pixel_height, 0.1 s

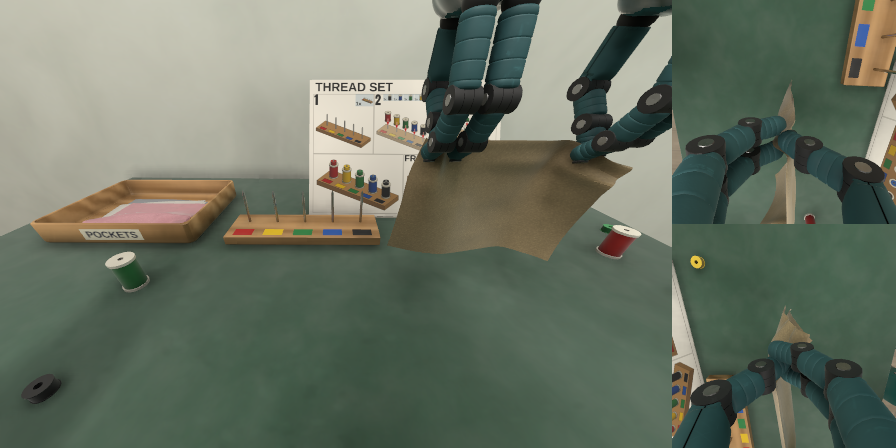R 234 44 209, -1 100 6, 0 6 -100, 0, tips 0 -4 145, 12 -4 145, -12 4 148. L 95 45 208, 2 100 4, 1 -4 100, 0, tips 0 4 142, 12 -6 145, -12 -7 145. Base. Head 3 32. Camera 258, 0 53 85, 100 0 0

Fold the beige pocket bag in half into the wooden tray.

R597141214t500525485i500485491m500476487 L441142213t500484491i500515493m500515493 B500532500
